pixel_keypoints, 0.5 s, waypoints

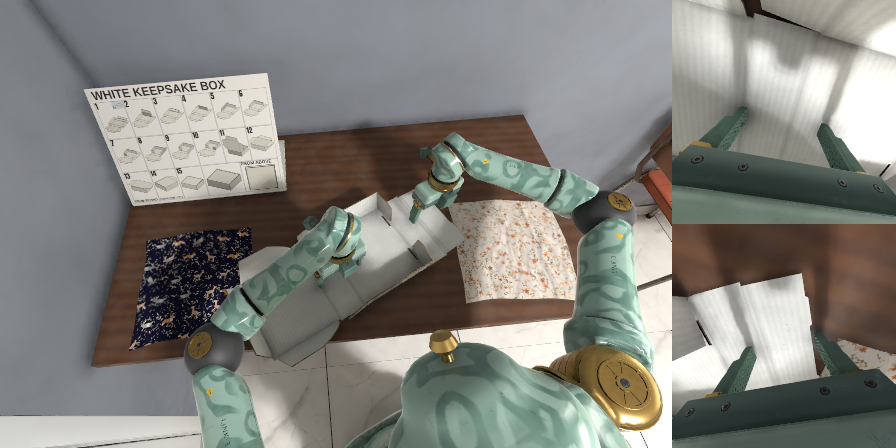R 238 -34 876, -4 52 85, 85 -43 30, 80. L 8 113 799, 1 48 87, 85 -47 25, 96. Base. Camera 764, -2 -50 -87

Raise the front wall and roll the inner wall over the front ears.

R602437503573492502603469503 L502542517523554516480592513 B500500500
